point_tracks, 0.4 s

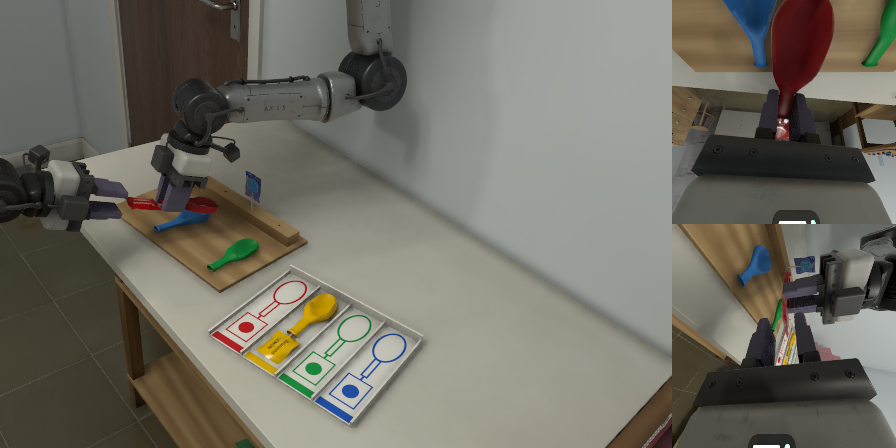R -357 -39 979, 72 6 69, 39 -86 -34, 27. L -281 -40 1037, -37 86 36, 57 51 -64, 17. Base. Camera 1470, 11 -82 -56
0: (33.6, 192.3, 0.897)
1: (109.1, 211.6, 0.987)
2: (116.8, 186.3, 0.972)
10: (189.8, 135.7, 0.993)
11: (174.5, 205.1, 1.025)
12: (165.8, 194.5, 1.048)
base: (0.000, 0.000, 0.000)

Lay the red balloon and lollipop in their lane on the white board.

0: (39.0, 166.6, 0.897)
1: (102.7, 204.0, 0.992)
2: (117.5, 178.0, 0.986)
10: (207.5, 149.3, 0.957)
11: (196.5, 218.9, 1.001)
12: (190.3, 213.1, 1.012)
